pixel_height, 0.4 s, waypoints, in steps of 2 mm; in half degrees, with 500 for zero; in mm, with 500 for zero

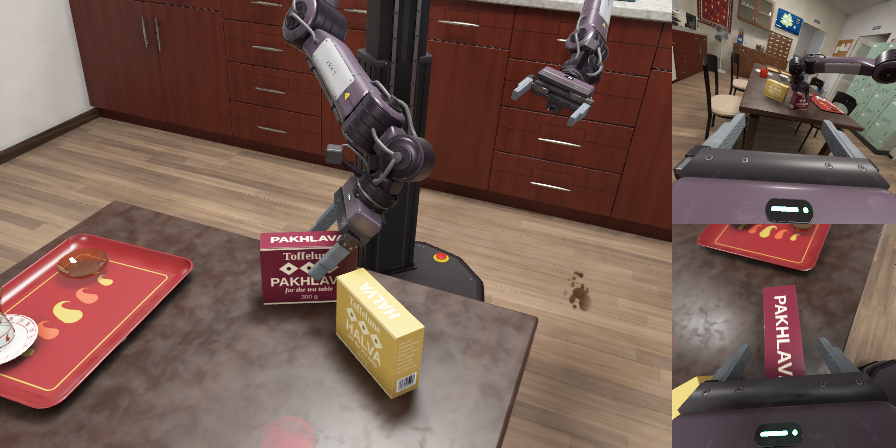R -25 565 828, -64 76 -4, -7 0 100, 97. L 414 457 1183, -60 7 -79, -79 -21 58, 110. Camera 1401, 1 53 85, 100 -1 0

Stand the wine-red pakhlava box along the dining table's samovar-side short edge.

R316253415500499500489 L544105472
